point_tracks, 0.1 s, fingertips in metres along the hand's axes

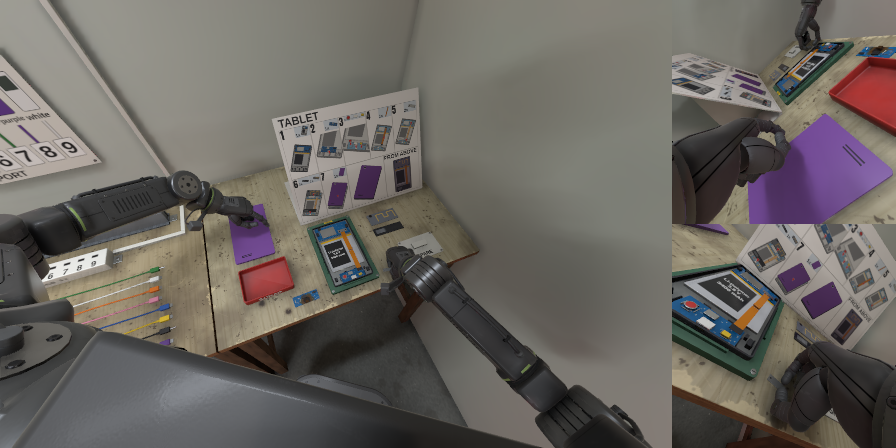R 148 122 704, -1 54 84, -17 -83 53, 0, tips 15 30 90, 15 48 91, 6 37 57, -8 33 51, -18 34 46. L -247 9 731, 1 60 80, -93 29 -21, 0, tips 27 -65 80, 24 -92 102, 4 -34 54, -8 -32 50, -19 -31 46. Base. Head 13 54. Camera 641, 0 -58 -81
0: (399.6, 247.8, 0.603)
1: (391.0, 271.9, 0.698)
2: (389.0, 265.0, 0.709)
3 thumb: (0.015, 0.030, 0.090)
4 index: (0.015, 0.048, 0.091)
5 middle: (0.006, 0.037, 0.057)
6 ring: (-0.008, 0.033, 0.051)
7 little: (-0.018, 0.034, 0.046)
10: (232.7, 197.0, 0.635)
11: (243.0, 227.3, 0.729)
12: (250.2, 225.1, 0.733)
13 thumb: (0.027, -0.065, 0.080)
14 index: (0.024, -0.092, 0.102)
15 middle: (0.004, -0.034, 0.054)
16 ring: (-0.008, -0.032, 0.050)
17 little: (-0.019, -0.031, 0.046)
base: (0.000, 0.000, 0.000)
head: (0.225, 0.950)

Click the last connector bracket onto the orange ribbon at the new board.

0: (400.0, 247.2, 0.601)
1: (391.3, 271.5, 0.696)
2: (389.3, 264.6, 0.707)
3 thumb: (0.015, 0.035, 0.088)
4 index: (0.016, 0.043, 0.089)
5 middle: (0.006, 0.037, 0.055)
6 ring: (-0.008, 0.033, 0.050)
7 little: (-0.017, 0.034, 0.045)
10: (232.8, 197.0, 0.635)
11: (243.1, 227.2, 0.729)
12: (250.2, 225.1, 0.733)
15 middle: (0.004, -0.034, 0.053)
16 ring: (-0.008, -0.031, 0.050)
17 little: (-0.018, -0.031, 0.046)
